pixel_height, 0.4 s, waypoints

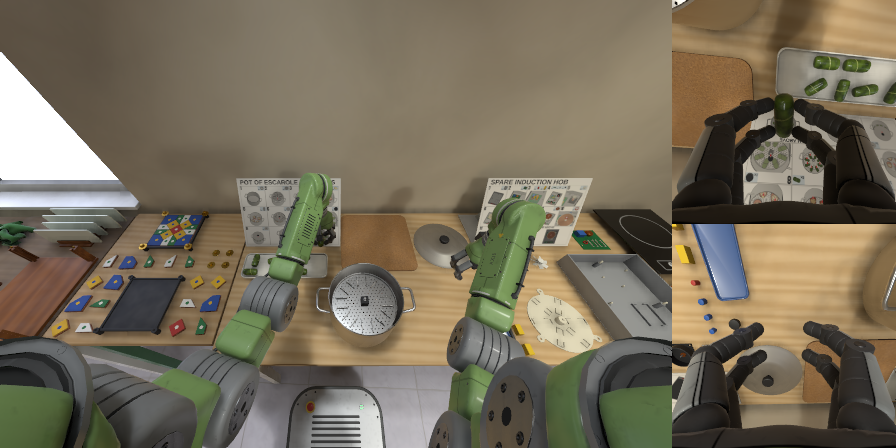R 412 629 342, 0 100 0, -100 0 0, 43, tips 18 -30 146, 18 30 146, -18 30 146, -18 -30 146. L -57 650 489, 0 100 8, -100 0 -7, 20, tips 18 18 146, 18 -18 146, -18 -18 146, -18 18 145. Base. Head 0 49. Camera 831, 0 76 65, 100 0 0

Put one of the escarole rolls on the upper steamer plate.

R467271202500500500501t500500500i500501500m500501500r500500500 L339250188498503500485t500497499i500504499m500502499r500498500 B500500500 E499500
